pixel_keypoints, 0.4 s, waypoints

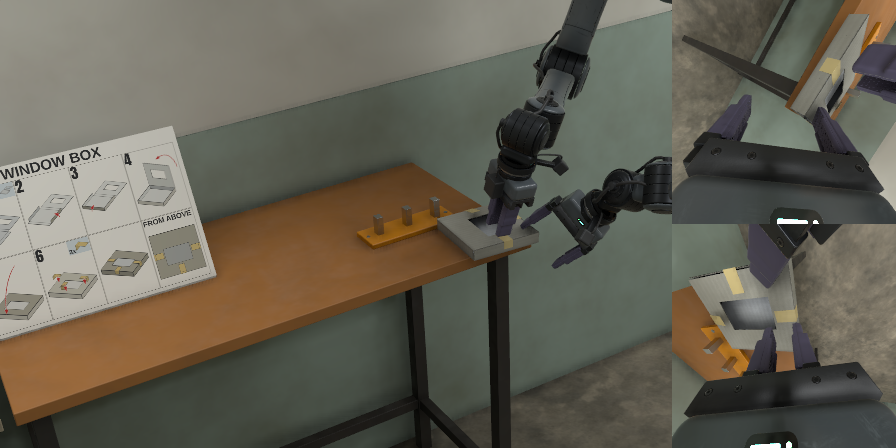R 307 0 1826, -11 77 63, 38 62 -69, 25. L 401 34 1872, -57 45 68, -62 -78 -1, 87. Base. Camera 1709, -9 -89 -45

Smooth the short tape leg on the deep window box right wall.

R655395534643472524655487521 L752484501690498501723558500 B500500500
